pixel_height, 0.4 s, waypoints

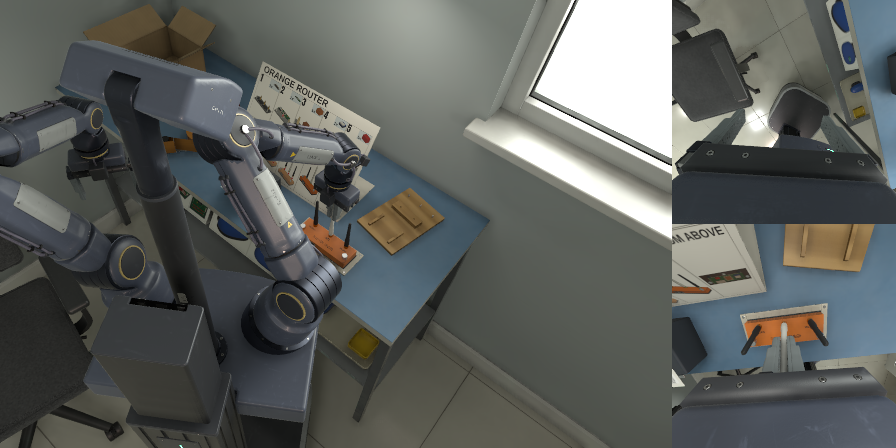R 77 993 808, 0 100 0, 75 0 -66, 8. L -459 907 777, 0 100 0, 95 0 30, 110. Base. Camera 1119, 7 79 61, 100 -8 0

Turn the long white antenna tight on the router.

R332214124500500500515 L109188213
